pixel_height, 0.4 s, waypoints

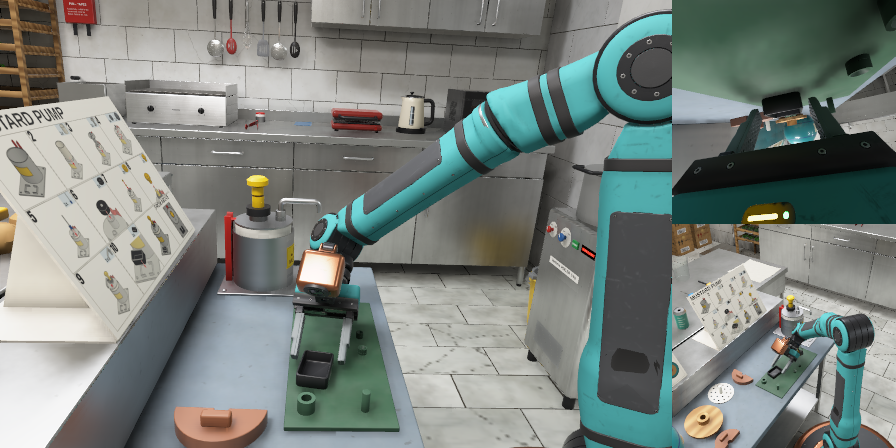R -7 436 664, -11 60 -79, 99 0 -14, 66. Camera 469, 2 31 95, 100 -5 0

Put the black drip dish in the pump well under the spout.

R317353032500500500479
